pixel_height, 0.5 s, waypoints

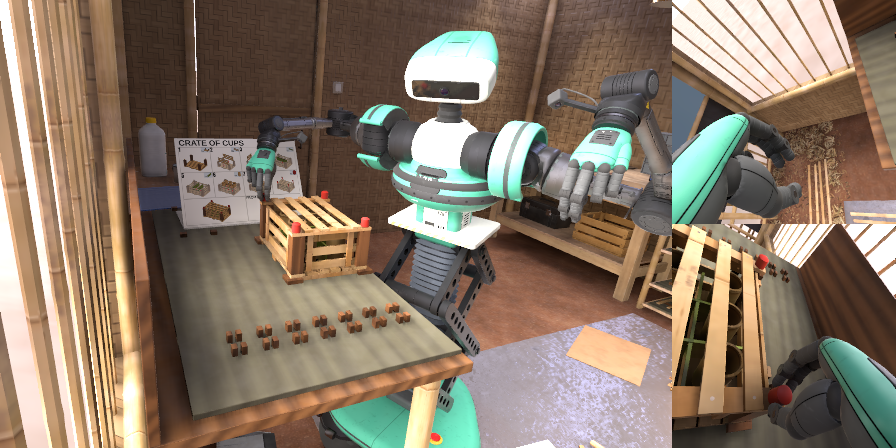R -182 352 1248, 0 100 -5, -8 -5 -100, 16, tips 15 31 124, 24 63 125, 5 63 125, -10 43 56, -22 42 51. L 403 179 678, 1 100 0, 65 0 76, 25, tips 15 -27 125, 23 -67 125, 7 -66 126, -10 -40 66, -21 -39 59. Base. Camera 512, 2 32 95, 100 -8 0

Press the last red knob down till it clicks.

R264189178501500500513t500493500i500507500m500506500r500499505l500499503 L573210333500500500499t500500500i500500500r500500500l500500500 B500500500
